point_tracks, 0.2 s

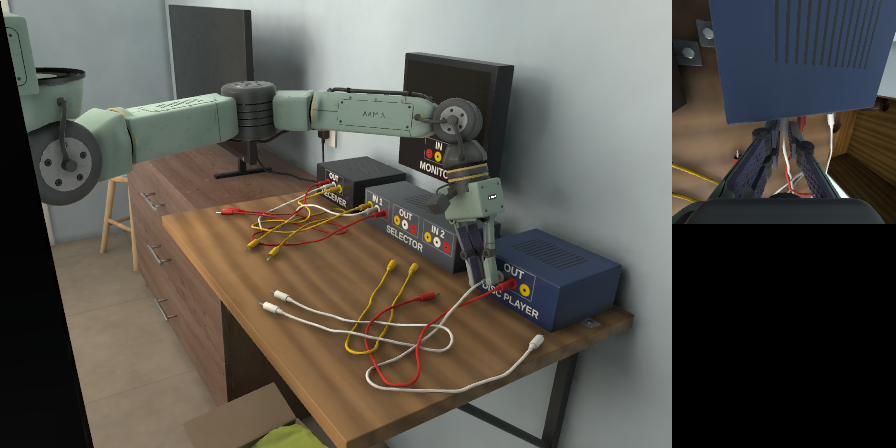R 239 79 872, 19 98 6, 51 -5 -86, 10. Base. Camera 458, 2 -92 -38
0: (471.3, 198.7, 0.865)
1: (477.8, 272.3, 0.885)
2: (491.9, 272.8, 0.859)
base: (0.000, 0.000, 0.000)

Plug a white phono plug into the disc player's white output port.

0: (475.5, 197.0, 0.871)
1: (483.0, 270.7, 0.884)
2: (492.4, 271.1, 0.866)
